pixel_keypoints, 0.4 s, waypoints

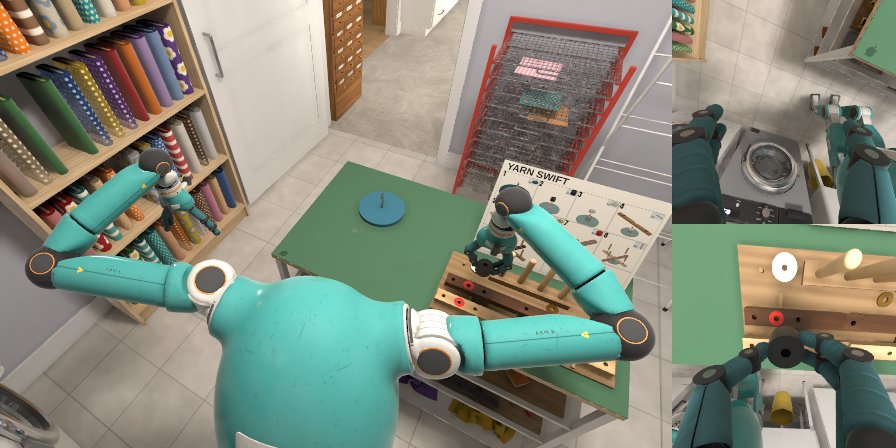R 395 109 938, 6 65 76, 92 26 -29, 29, tips 0 -23 144, 12 22 146, -12 23 146. L -413 11 1009, 5 66 75, 98 12 -17, 126, tips 0 75 145, 12 -74 147, -12 -74 147. Base. Camera 955, -5 -66 -75

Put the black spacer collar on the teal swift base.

R634496548618537541631542546t500525489i500480493m500479492 L339459500
